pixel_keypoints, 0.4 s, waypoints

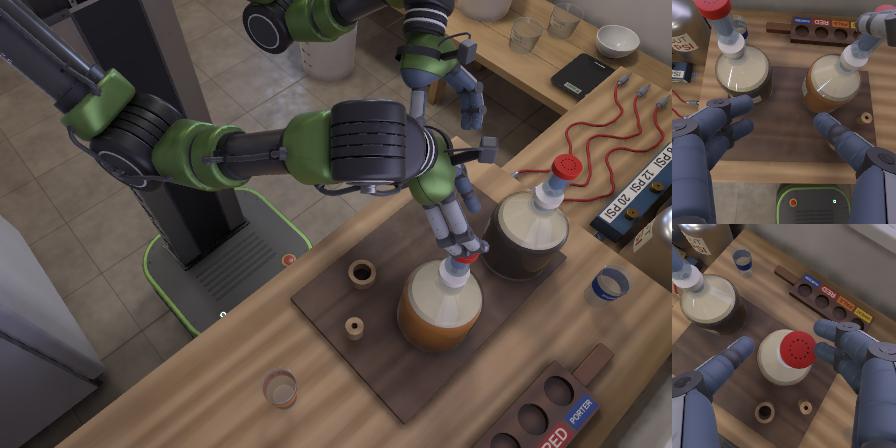R 177 0 625, 60 59 55, -19 76 -62, 54, tips 0 -36 146, 12 35 147, -12 35 146. L 178 -140 723, 42 82 39, -77 55 -31, 54, tips 0 36 145, 12 -35 146, -12 -35 146. Base. Camera 853, -1 -52 -86

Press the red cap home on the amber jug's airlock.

R585445521629505510628555527t500511500i500489500m500489500 L588250500597382499633344501t500500500i500500500m500500500 B500500500
